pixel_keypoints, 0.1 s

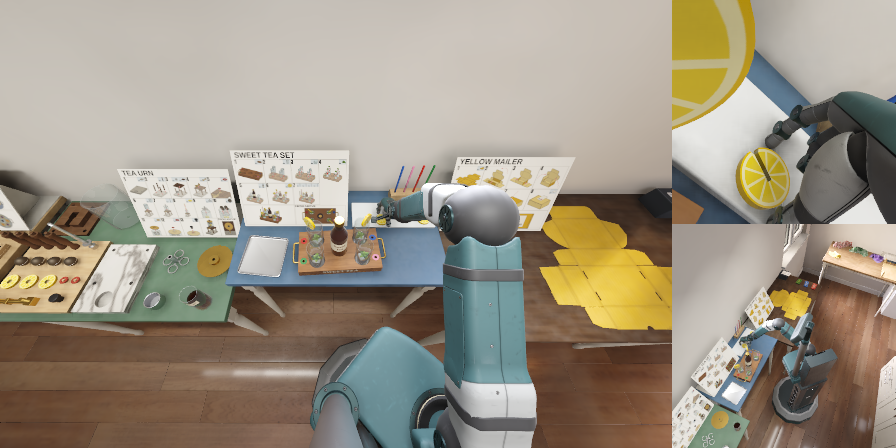R 195 -27 924, 0 53 85, 0 -85 53, 31, tips -3 15 124, 33 77 126, 6 45 78. Base. Head 44 57. Camera 792, 0 -54 -84

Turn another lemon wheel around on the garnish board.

R552462500547495504545483497t495506500i505494500m500500500 B500500500
